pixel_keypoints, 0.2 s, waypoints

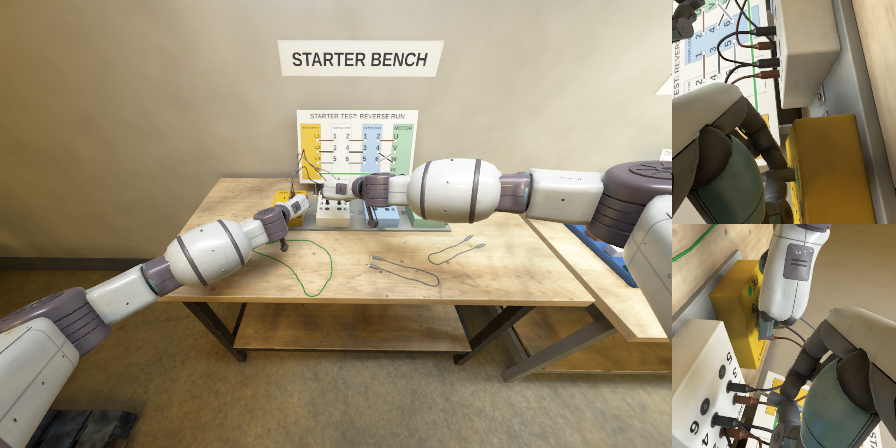R 6 -118 816, 3 -16 99, -99 -11 1, 0, tips 23 44 133, 27 69 136, 9 56 78. L -182 -79 891, -43 -18 88, -81 50 -30, 0, tips 20 -46 131, 27 -70 135, 9 -56 79. Base. Head 0 43. Camera 624, 0 -73 -68

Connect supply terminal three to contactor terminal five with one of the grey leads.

R500450502504451502497449502t502511495i502488494m500500500 L462475504451472503456468503t505487495i503514493m500501500 B500500500 E505499
